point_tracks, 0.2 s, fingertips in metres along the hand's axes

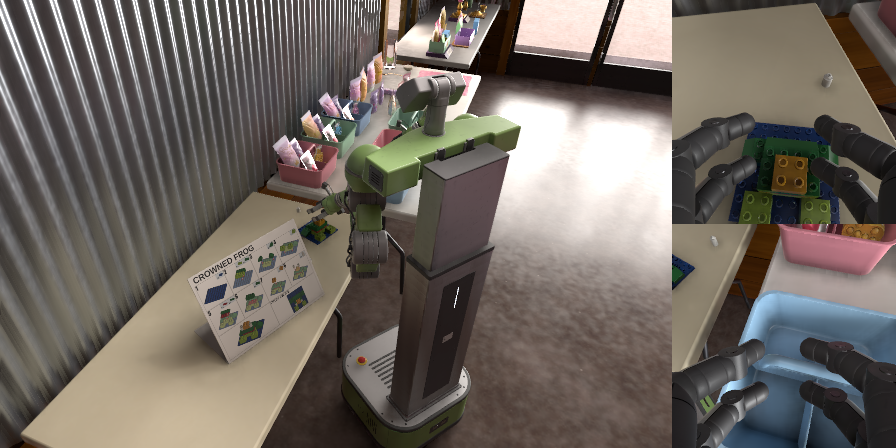R 243 -310 2166, -65 56 52, 11 -60 79, 25, tips 18 -21 146, 18 20 146, -18 20 146, -18 -20 145. L -78 -53 1993, -63 25 74, 58 -49 65, 43, tips 18 29 146, 18 -30 147, -18 -30 147, -18 30 146. Base. Camera 1279, 1 -80 -60
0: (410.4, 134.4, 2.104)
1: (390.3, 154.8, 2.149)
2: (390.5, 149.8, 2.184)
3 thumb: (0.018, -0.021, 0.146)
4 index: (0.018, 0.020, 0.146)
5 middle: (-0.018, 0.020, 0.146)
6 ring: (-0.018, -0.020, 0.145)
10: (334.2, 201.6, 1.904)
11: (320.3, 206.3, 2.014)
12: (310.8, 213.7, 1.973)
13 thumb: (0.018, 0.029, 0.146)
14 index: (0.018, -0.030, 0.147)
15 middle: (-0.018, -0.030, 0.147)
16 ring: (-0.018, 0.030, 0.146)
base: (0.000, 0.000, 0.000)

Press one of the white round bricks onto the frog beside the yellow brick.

0: (400.0, 136.3, 2.088)
1: (380.2, 157.1, 2.128)
2: (379.9, 152.3, 2.162)
3 thumb: (0.018, -0.021, 0.147)
6 ring: (-0.018, -0.020, 0.146)
10: (335.5, 198.4, 1.875)
11: (317.8, 201.2, 1.977)
12: (309.2, 209.2, 1.933)
13 thumb: (0.018, 0.030, 0.147)
15 middle: (-0.018, -0.030, 0.146)
